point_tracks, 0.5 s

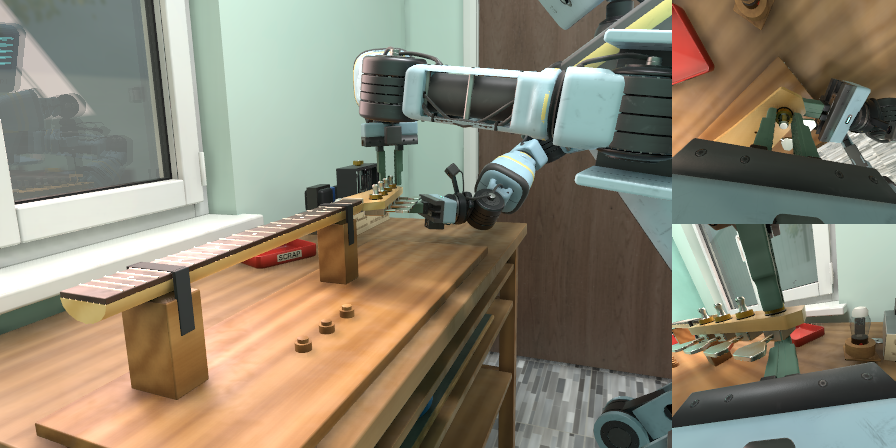R 124 -37 1145, -99 -2 -16, -16 -19 97, 0. L 115 -94 1134, 5 98 20, 99 -7 13, 22. Base. Camera 286, -5 -98 -19
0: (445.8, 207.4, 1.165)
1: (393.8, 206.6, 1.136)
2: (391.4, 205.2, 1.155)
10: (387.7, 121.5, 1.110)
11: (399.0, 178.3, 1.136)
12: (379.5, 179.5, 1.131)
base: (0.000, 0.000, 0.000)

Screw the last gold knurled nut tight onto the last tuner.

0: (445.9, 206.5, 1.164)
1: (394.0, 204.9, 1.135)
2: (391.6, 203.5, 1.154)
10: (387.9, 121.0, 1.110)
11: (402.2, 177.3, 1.141)
12: (377.0, 179.5, 1.125)
